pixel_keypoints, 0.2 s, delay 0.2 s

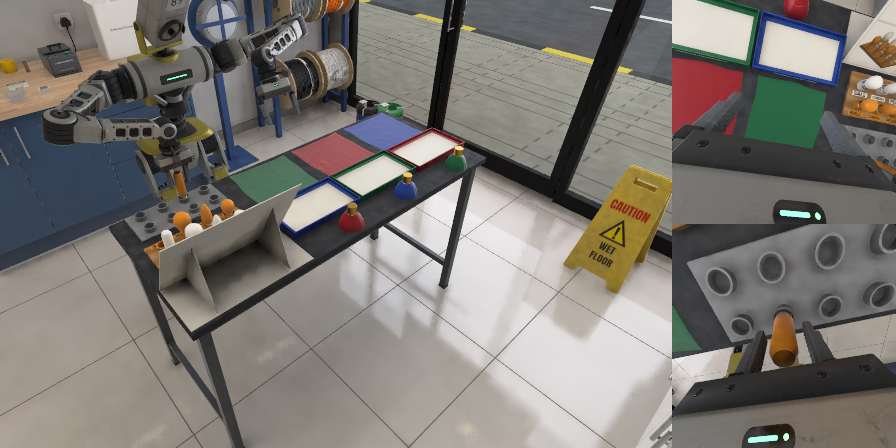R -549 -146 1544, 0 77 63, -75 42 -51, 50. L -185 -379 1552, 31 91 28, -75 42 -51, 110. Base. Camera 967, 0 -77 -64

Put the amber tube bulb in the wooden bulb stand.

R336392499352432498335441501 L435288500 B500500500
